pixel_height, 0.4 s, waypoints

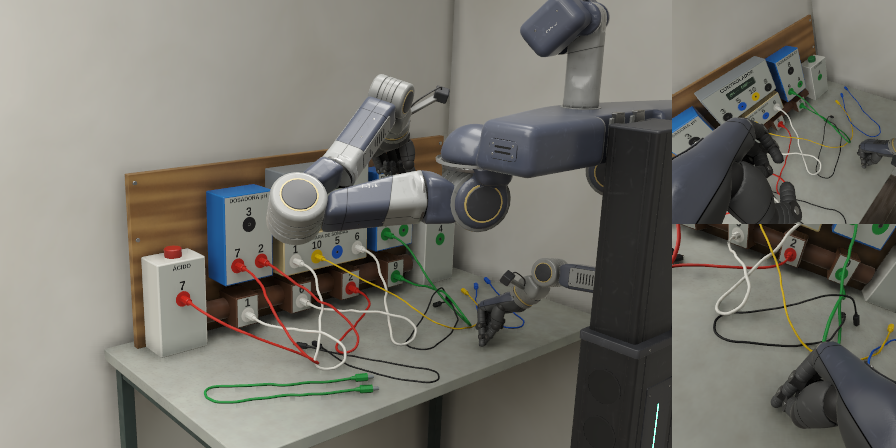R 352 756 1764, -28 94 -18, -56 -1 83, 0, tips 8 51 120, 19 43 123, 6 44 73, -10 41 65, -21 39 59. L 152 340 1593, 32 94 11, 25 3 -97, 13, tips 17 -27 106, 17 -67 108, 6 -43 74, -10 -40 66, -21 -39 60. Base. Camera 769, 0 26 97, 100 -1 0

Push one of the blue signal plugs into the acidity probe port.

R468350010499499500500t505491504i500508502m500500501r500500500l500500500 L409181429500500500501t499500500i500500500m500499499r500500500l500500500 B500500500
